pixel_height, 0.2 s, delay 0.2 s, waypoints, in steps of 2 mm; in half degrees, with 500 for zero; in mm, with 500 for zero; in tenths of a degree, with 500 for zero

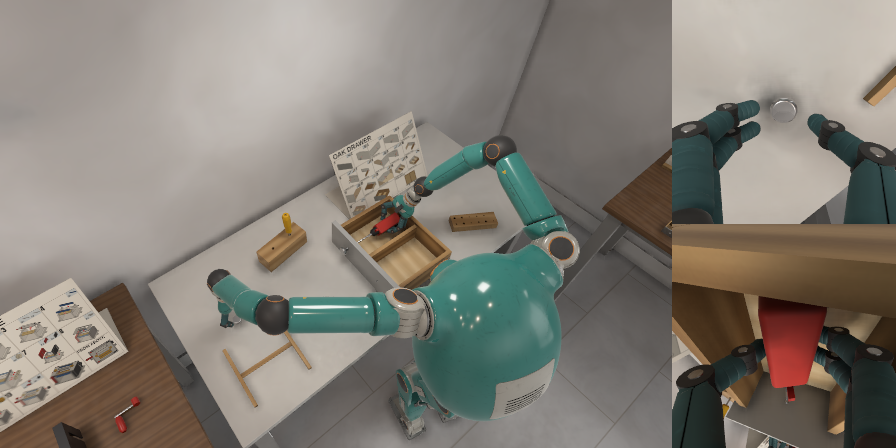R 176 1334 1002, -49 87 0, 59 33 -73, 35, tips 0 -22 142, 12 30 148, -12 30 148. L -361 1348 624, 0 100 -1, -39 -1 -92, 45, tips 0 32 145, 12 -31 146, -12 -31 147. Base. Camera 1403, -1 80 60, 100 2 0

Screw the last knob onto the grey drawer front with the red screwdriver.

R386221035500500499485t500538478i500460482m500460482 L235318018500499499482t500492499i500506499m500506499 B500500500
